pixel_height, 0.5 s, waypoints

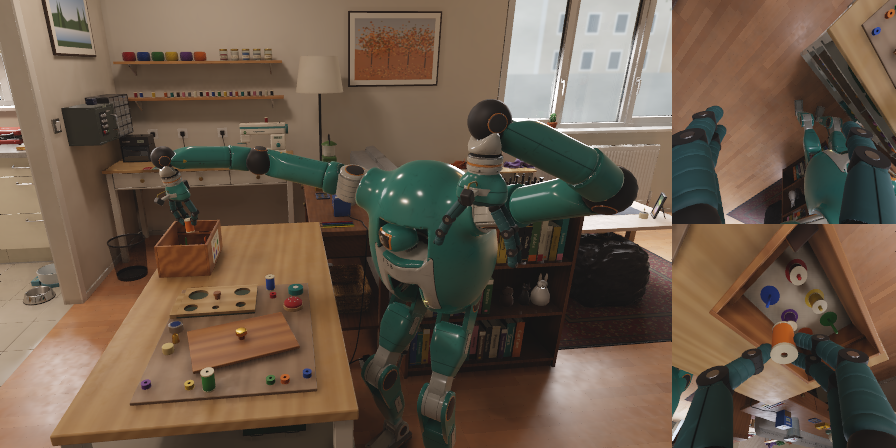R -500 491 1393, 15 96 23, -84 1 54, 18, tips 0 -20 145, 12 18 146, -12 12 146. L 261 326 761, 0 100 0, -77 0 64, 126, tips 0 75 145, 12 -74 147, -12 -74 147. Base. Camera 662, 0 34 94, 100 1 0

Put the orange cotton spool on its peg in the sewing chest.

R188220171500500500485t500509497i500491497m500494498 L475247335500500500500 B464474450
